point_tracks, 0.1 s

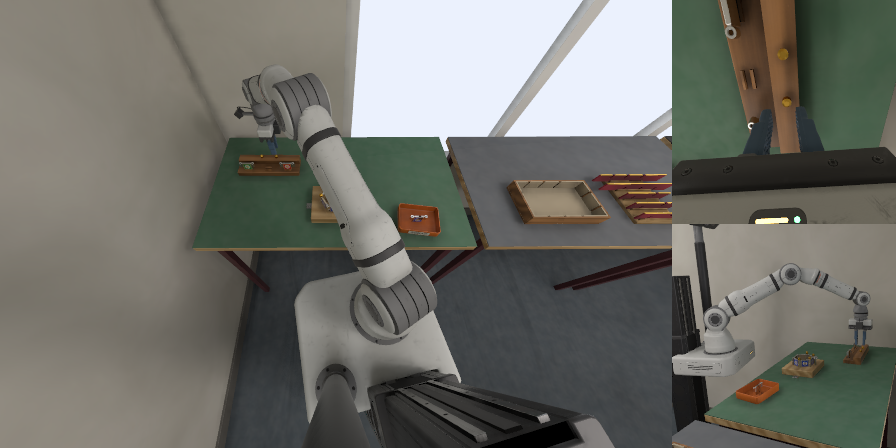R -244 -299 884, 0 51 86, 0 -86 51, 26. Base. Camera 706, 0 -50 -87
0: (264.8, 119.9, 0.781)
1: (272.3, 151.4, 0.873)
2: (274.0, 143.4, 0.896)
base: (0.000, 0.000, 0.000)

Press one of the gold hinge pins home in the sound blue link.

0: (265.3, 122.7, 0.793)
1: (272.6, 153.4, 0.885)
2: (274.2, 145.4, 0.908)
